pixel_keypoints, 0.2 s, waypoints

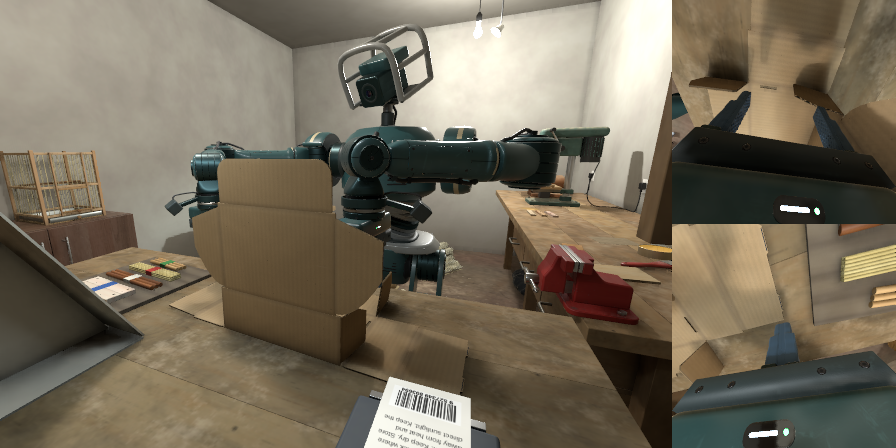R -274 81 720, 0 97 23, -89 -10 45, 0. L 44 106 499, 1 98 21, -52 19 -83, 88. Base. Camera 298, -1 -97 -23

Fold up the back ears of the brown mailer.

R401465531408540528401538527 L527498492511630501541584506 B500500500
